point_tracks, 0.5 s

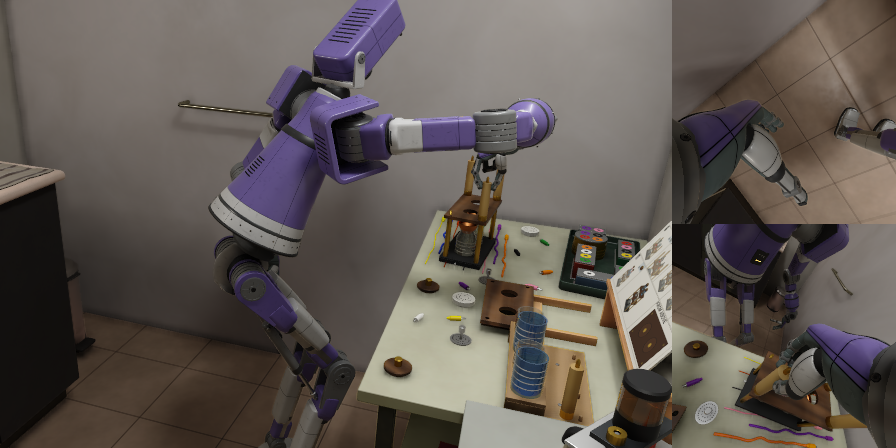R 415 -107 1688, -4 93 36, -87 -21 44, 18, tips 15 31 124, 24 64 125, 6 63 125, -10 41 58. L -248 239 2162, -28 82 -50, -4 -53 -85, 96, tips 15 12 123, 21 -106 124, 4 -106 125, -13 -107 122. Base. Camera 1512, 5 -93 -37
0: (492.5, 141.0, 1.645)
1: (493.3, 185.2, 1.680)
2: (479.9, 182.7, 1.696)
3: (0.015, 0.031, 0.124)
4: (0.024, 0.064, 0.125)
5: (0.006, 0.063, 0.125)
6: (-0.010, 0.041, 0.058)
10: (275.4, 262.1, 2.222)
11: (262.0, 284.0, 2.113)
12: (266.4, 298.3, 2.211)
13: (0.015, 0.012, 0.123)
14: (0.021, -0.106, 0.124)
15: (0.004, -0.106, 0.125)
16: (-0.013, -0.107, 0.122)
base: (0.000, 0.000, 0.000)

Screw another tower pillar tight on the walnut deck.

0: (492.8, 141.2, 1.643)
1: (487.5, 185.3, 1.677)
2: (485.3, 182.8, 1.698)
3: (0.017, 0.049, 0.119)
4: (0.023, 0.057, 0.123)
5: (0.006, 0.054, 0.122)
6: (-0.010, 0.042, 0.056)
